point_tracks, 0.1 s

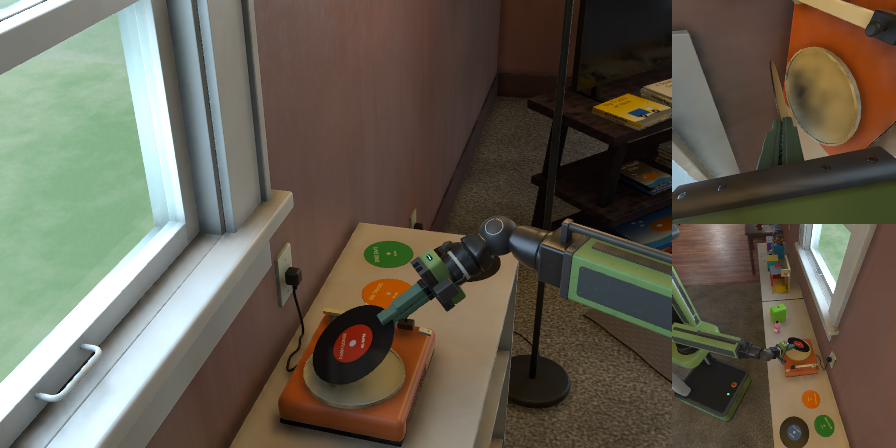R 93 175 1525, -80 60 3, 51 65 56, 1. Camera 1094, -4 -86 -50
0: (438.0, 278.9, 1.521)
1: (382.9, 314.4, 1.519)
2: (388.3, 321.0, 1.531)

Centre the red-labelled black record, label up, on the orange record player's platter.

0: (435.5, 281.0, 1.520)
1: (380.7, 316.9, 1.519)
2: (386.0, 323.2, 1.530)
